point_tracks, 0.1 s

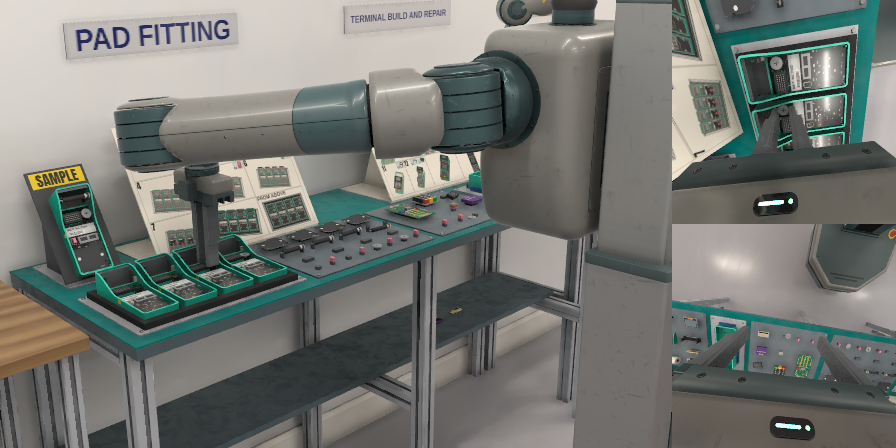R 382 -209 1862, 1 96 29, -72 21 -66, 128. L -244 64 1603, 2 96 30, 68 20 -70, 19. Base. Camera 572, -1 -95 -30
0: (510.5, 73.5, 1.827)
1: (526.9, 123.7, 1.911)
2: (488.0, 133.1, 1.813)
10: (202.8, 195.7, 1.568)
11: (212.8, 259.0, 1.590)
12: (201.0, 254.2, 1.617)
base: (0.000, 0.000, 0.000)

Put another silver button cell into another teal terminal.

0: (510.5, 73.5, 1.826)
1: (526.8, 123.6, 1.911)
2: (488.0, 133.1, 1.813)
10: (202.8, 195.7, 1.568)
11: (215.1, 259.8, 1.585)
12: (198.7, 253.2, 1.622)
